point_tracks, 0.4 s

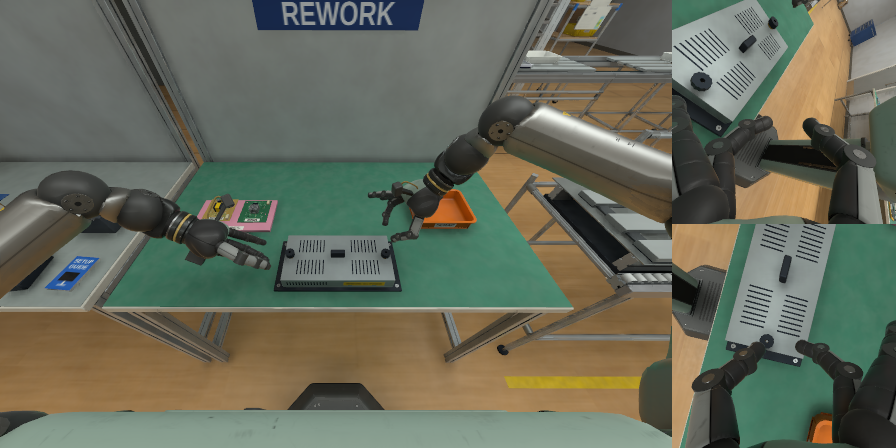R 141 9 579, -48 62 62, -31 -79 54, 33, tips 0 -30 144, 23 102 129, 0 20 145, -23 102 129. L -158 78 481, 84 44 32, 32 7 -94, 33, tips 0 31 145, 23 -100 131, 0 -20 145, -23 -100 131. Base. Head 0 48. Camera 581, 0 -67 -75
0: (423.2, 194.3, 0.504)
1: (394.1, 234.9, 0.565)
2: (385.1, 218.6, 0.593)
3: (0.000, -0.030, 0.144)
4: (0.023, 0.102, 0.129)
5: (0.000, 0.020, 0.145)
6: (-0.023, 0.102, 0.129)
10: (204.0, 235.8, 0.443)
11: (261.4, 262.4, 0.456)
12: (261.2, 256.9, 0.506)
13: (0.000, 0.031, 0.145)
14: (0.023, -0.100, 0.131)
15: (0.000, -0.020, 0.145)
16: (-0.023, -0.100, 0.131)
base: (0.000, 0.000, 0.000)
head: (0.000, 0.838)

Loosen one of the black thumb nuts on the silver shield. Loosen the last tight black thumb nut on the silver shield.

0: (418.5, 196.5, 0.501)
1: (394.6, 238.8, 0.564)
2: (385.1, 221.7, 0.597)
3: (0.000, -0.029, 0.145)
4: (0.023, 0.103, 0.129)
5: (0.000, 0.026, 0.146)
6: (-0.023, 0.103, 0.129)
10: (227.5, 222.9, 0.445)
11: (277.0, 261.0, 0.459)
12: (275.3, 252.9, 0.512)
13: (0.000, 0.029, 0.145)
14: (0.023, -0.102, 0.129)
15: (0.000, -0.027, 0.146)
16: (-0.023, -0.102, 0.129)
